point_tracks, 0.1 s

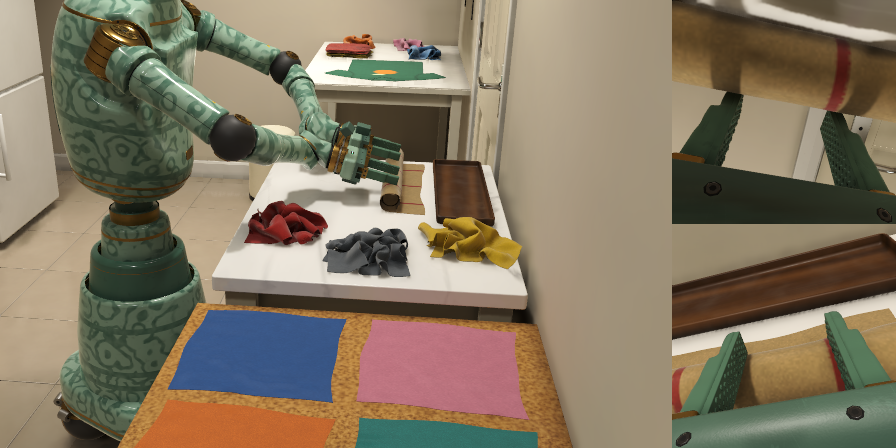R 134 -115 1784, 96 27 2, -9 39 -92, 60. L 152 -185 1951, 96 26 3, 8 -40 91, 60. Base. Camera 1461, 2 -92 -38
0: (343.0, 159.7, 1.782)
1: (392.9, 168.2, 1.821)
2: (392.1, 179.4, 1.747)
10: (349.3, 138.0, 1.948)
11: (394.7, 145.7, 1.988)
12: (394.4, 155.4, 1.915)
base: (0.000, 0.000, 0.000)

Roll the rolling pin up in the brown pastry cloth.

0: (342.8, 160.4, 1.783)
1: (392.6, 168.8, 1.822)
2: (391.8, 180.1, 1.749)
10: (349.0, 138.7, 1.950)
11: (394.5, 146.4, 1.989)
12: (394.1, 155.9, 1.917)
